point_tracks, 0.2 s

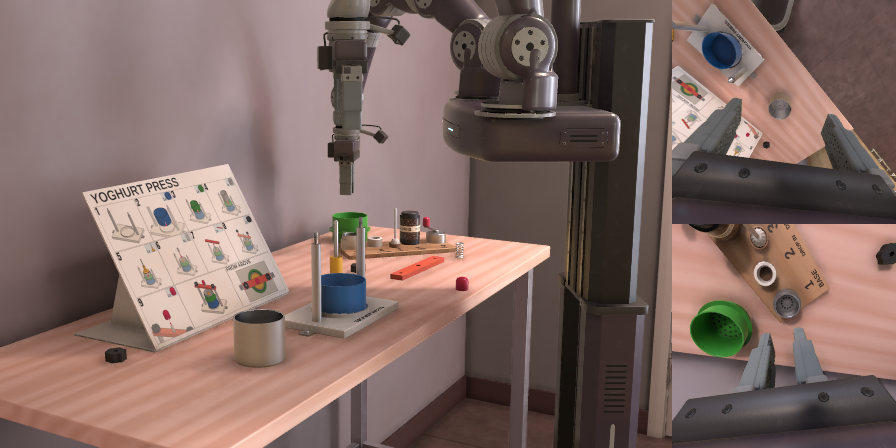R 27 -86 2194, 0 98 19, -17 19 -97, 25. L 18 -166 1416, 0 98 20, 12 19 -97, 94. Base. Camera 506, 0 -98 -20
0: (346.1, 139.2, 2.171)
1: (347.5, 186.7, 2.216)
2: (344.6, 189.4, 2.173)
10: (346.3, 41.0, 1.392)
11: (351.4, 121.3, 1.360)
12: (342.0, 115.5, 1.471)
base: (0.000, 0.000, 0.000)

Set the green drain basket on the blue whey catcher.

0: (345.8, 140.8, 2.224)
1: (347.8, 187.0, 2.269)
2: (343.7, 189.8, 2.227)
10: (346.2, 41.1, 1.392)
11: (351.3, 121.3, 1.360)
12: (342.0, 115.5, 1.471)
